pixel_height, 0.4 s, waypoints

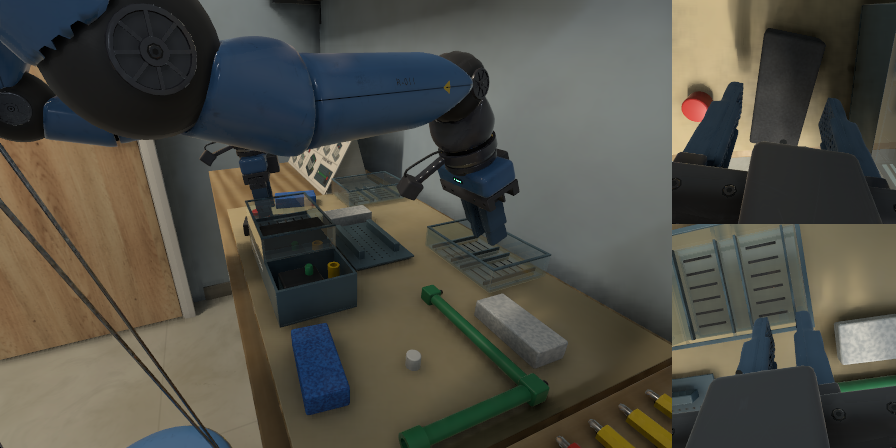R 223 226 457, 41 90 16, 36 0 -93, 20. L -155 277 682, 12 99 1, 13 0 -99, 64. Base. Camera 347, -1 42 91, 100 2 0

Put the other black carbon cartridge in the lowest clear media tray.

R518247095501500496500 L266207070 B500500500
